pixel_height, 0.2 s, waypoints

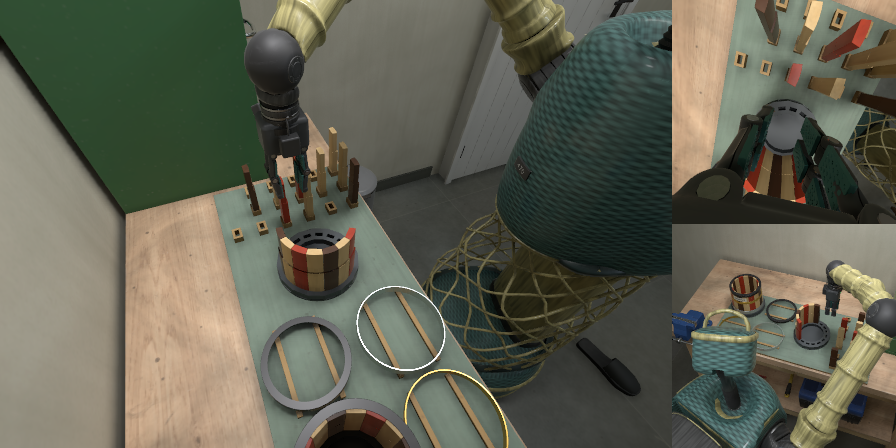R -89 441 493, -1 100 0, 92 1 39, 37. Base. Camera 653, 1 76 65, 100 -1 0

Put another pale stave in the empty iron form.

R295164209501500499500 B500500500
